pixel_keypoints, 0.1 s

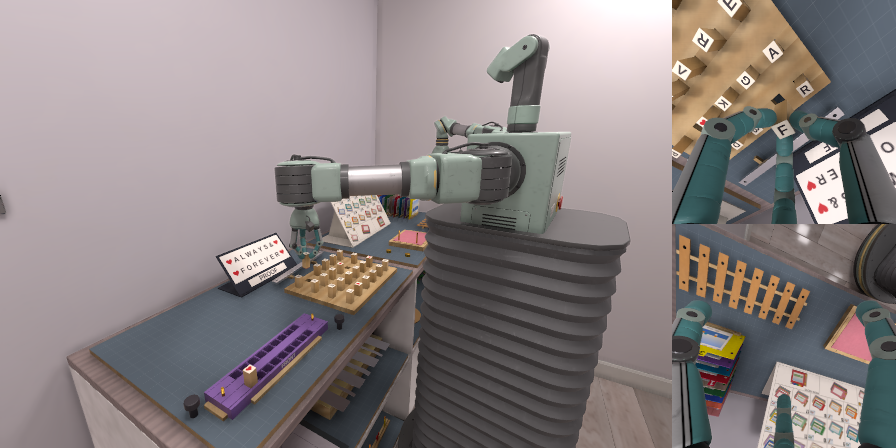R 518 -239 1542, 2 96 28, -64 23 -73, 142, tips 0 -82 147, 71 41 147, -71 41 147. L -96 94 975, 1 96 28, -70 21 -69, 17, tips 0 15 146, 16 -8 146, -14 -7 146. Base. Camera 492, -2 -96 -28

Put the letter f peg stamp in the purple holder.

R604391500t500500500i500500500m500500500 L462490428461550439467548421t500497499i494501498m506503497 B500500500
